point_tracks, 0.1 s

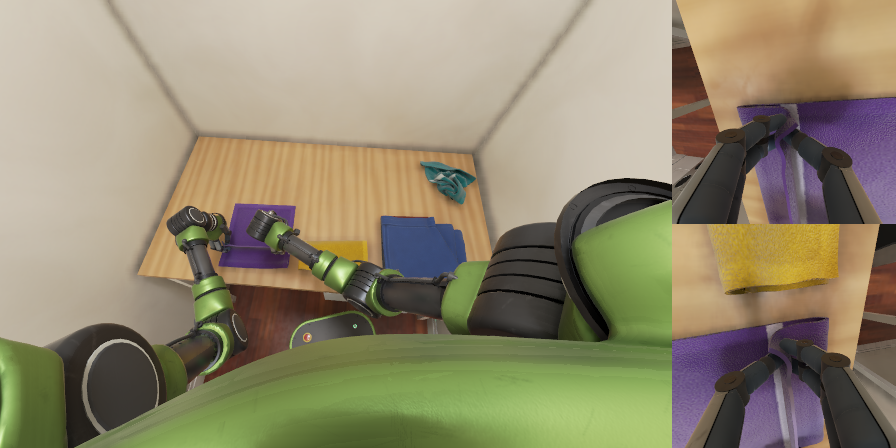R -207 92 913, -1 63 78, -5 78 -63, 0, tips 0 -5 146, 12 4 146, -12 5 147. L -413 83 917, -1 63 78, 25 -75 61, 0, tips 0 4 146, 12 -6 147, -12 -6 147. Base. Head -12 64. Camera 1722, 0 -44 -90
0: (274.0, 227.8, 0.820)
1: (280.3, 245.3, 0.919)
2: (279.3, 249.7, 0.907)
3: (0.000, -0.005, 0.146)
4: (0.012, 0.004, 0.146)
5: (-0.012, 0.005, 0.147)
10: (213.1, 225.1, 0.824)
11: (226.5, 242.8, 0.923)
12: (223.7, 247.1, 0.911)
13: (0.000, 0.004, 0.146)
14: (0.012, -0.006, 0.147)
15: (-0.012, -0.006, 0.147)
base: (0.000, 0.000, 0.000)
head: (-0.211, 1.116)

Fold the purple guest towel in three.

0: (274.5, 227.5, 0.824)
1: (280.7, 245.2, 0.923)
2: (279.7, 249.6, 0.910)
3: (0.000, 0.026, 0.125)
4: (0.012, -0.020, 0.133)
5: (-0.012, -0.020, 0.132)
10: (213.8, 224.9, 0.829)
11: (227.0, 242.8, 0.928)
12: (224.1, 247.1, 0.915)
13: (0.000, -0.027, 0.125)
14: (0.012, 0.020, 0.132)
15: (-0.012, 0.019, 0.133)
